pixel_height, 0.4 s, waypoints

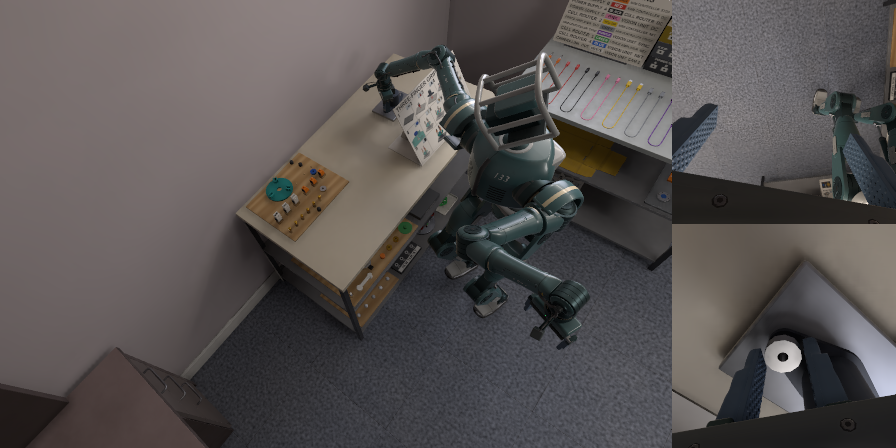R 14 1505 1520, 2 100 -2, -23 2 97, 34. L 373 1170 333, 0 100 0, -48 0 88, 110. Base. Camera 1548, -13 85 50, 99 15 0

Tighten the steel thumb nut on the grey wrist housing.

R385106043498410502500 L543325379 B500500500
